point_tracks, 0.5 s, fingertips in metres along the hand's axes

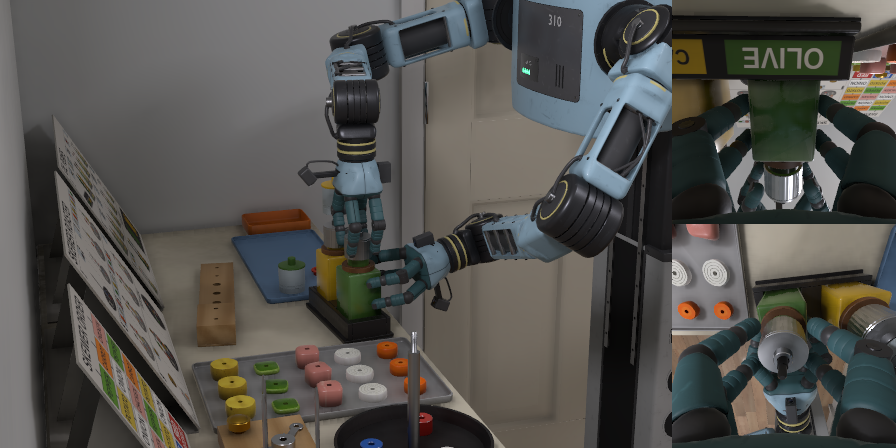R 34 27 1746, 2 95 30, -27 -28 92, 39, tips 19 -28 131, 19 28 131, -19 28 131, -19 -28 131. L 52 98 1774, -90 34 -26, 36 27 -89, 49, tips 18 32 131, 19 -33 131, -19 -33 131, -19 32 131. Base. Camera 1521, -2 -95 -30
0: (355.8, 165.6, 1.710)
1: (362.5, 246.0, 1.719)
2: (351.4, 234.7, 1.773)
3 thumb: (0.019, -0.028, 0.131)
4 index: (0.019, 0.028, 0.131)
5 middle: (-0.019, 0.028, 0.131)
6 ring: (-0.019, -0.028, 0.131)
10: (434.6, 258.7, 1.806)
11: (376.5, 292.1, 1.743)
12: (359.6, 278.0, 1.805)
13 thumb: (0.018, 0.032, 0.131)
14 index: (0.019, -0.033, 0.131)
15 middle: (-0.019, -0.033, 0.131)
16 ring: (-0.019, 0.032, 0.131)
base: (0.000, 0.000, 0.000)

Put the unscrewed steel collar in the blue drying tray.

0: (356.0, 166.1, 1.710)
1: (361.0, 244.4, 1.728)
2: (353.3, 237.2, 1.763)
3 thumb: (0.019, -0.017, 0.131)
4 index: (0.019, 0.018, 0.131)
5 middle: (-0.019, 0.018, 0.131)
6 ring: (-0.019, -0.018, 0.131)
10: (434.7, 258.9, 1.806)
11: (374.8, 290.7, 1.750)
12: (361.4, 279.6, 1.798)
13 thumb: (0.018, 0.007, 0.124)
14 index: (0.019, 0.007, 0.114)
15 middle: (-0.019, 0.007, 0.114)
16 ring: (-0.019, -0.007, 0.115)
